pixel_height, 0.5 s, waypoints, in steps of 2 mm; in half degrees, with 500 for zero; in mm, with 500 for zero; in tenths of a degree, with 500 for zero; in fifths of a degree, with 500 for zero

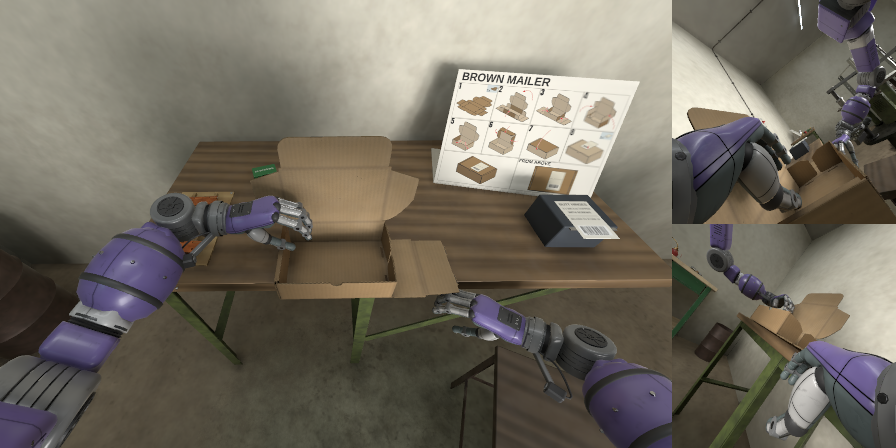R 252 577 232, -52 79 33, -67 -62 42, 57, tips 15 11 124, 21 83 125, 4 83 125, -13 84 121. L -71 403 325, 72 69 6, -69 72 -5, 38, tips 14 -12 125, 21 -65 125, 4 -65 125, -13 -66 122. Base. Head 0 48. Camera 1306, 0 74 67, 100 0 0

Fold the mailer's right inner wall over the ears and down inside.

R448318365500500500499t500500500i500500500m500501500r500500500 L311234457497503537540t501514499i500470500m500470500r500472500 B500500500 E500499
